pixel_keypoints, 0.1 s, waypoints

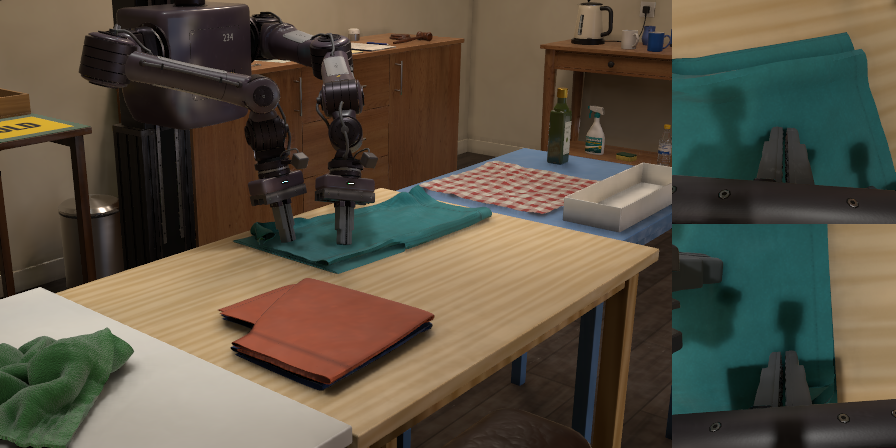R -96 23 1766, 20 97 13, -66 23 -71, 3. L 16 29 1753, -2 99 -12, -90 -7 -43, 3. Base. Camera 582, -1 -95 -30

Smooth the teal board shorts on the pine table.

R432427502451513503440518501 L508432500501520499514522501 B500500500
